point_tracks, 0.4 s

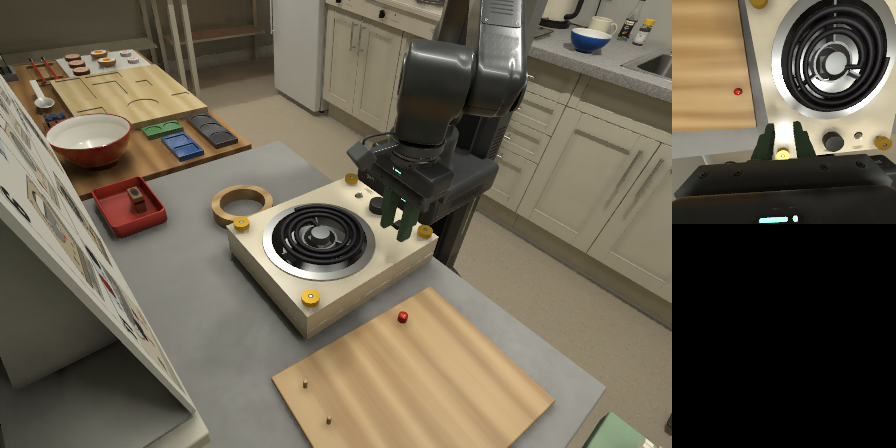R 90 3 594, -8 76 65, -60 -56 57, 26. Base. Camera 1345, 8 -76 -65
0: (411.5, 155.9, 0.516)
1: (405.7, 233.6, 0.581)
2: (384.7, 216.6, 0.607)
base: (0.000, 0.000, 0.000)

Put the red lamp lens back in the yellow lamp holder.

0: (429.8, 201.5, 0.461)
1: (421.0, 282.2, 0.525)
2: (397.9, 260.8, 0.552)
